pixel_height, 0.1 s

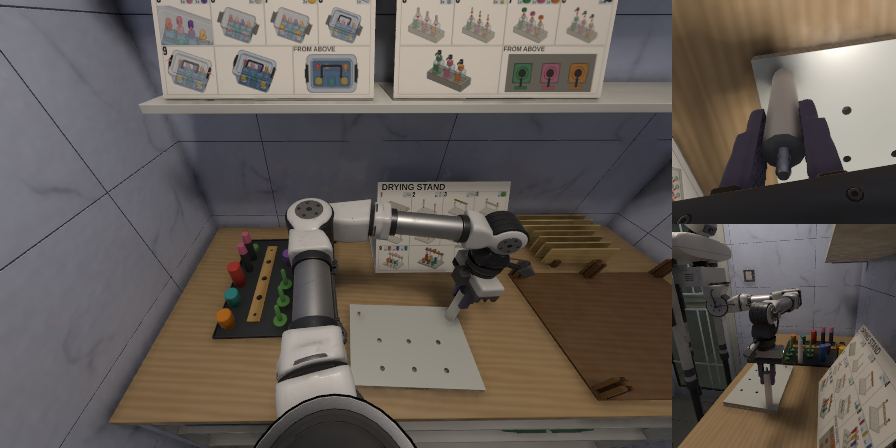R 313 515 321, 0 100 0, 5 0 -100, 24. Base. Camera 631, 0 65 76, 100 0 0

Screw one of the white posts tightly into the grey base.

R460298115500499500515 B500500500
